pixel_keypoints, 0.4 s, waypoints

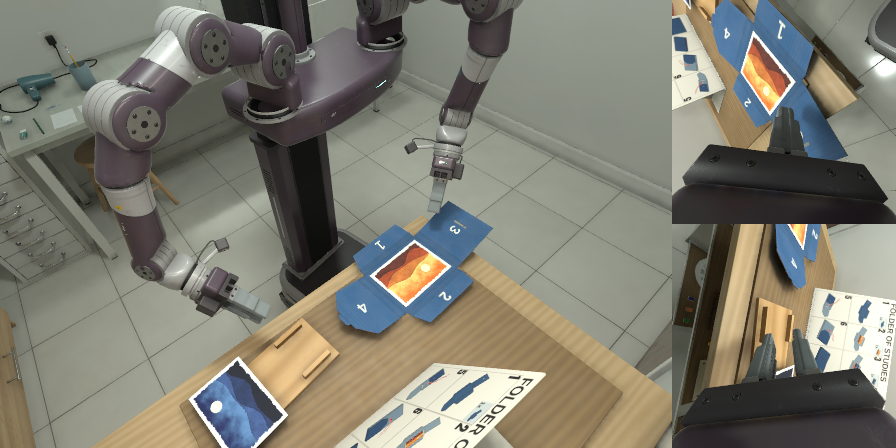R -152 178 769, 84 50 22, 48 -47 -74, 26. L 241 -40 941, -19 97 15, 33 -8 94, 0. Base. Camera 1558, -7 -67 -74

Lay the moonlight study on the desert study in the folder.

R320590507359660484361660474 L608402500 B500500500
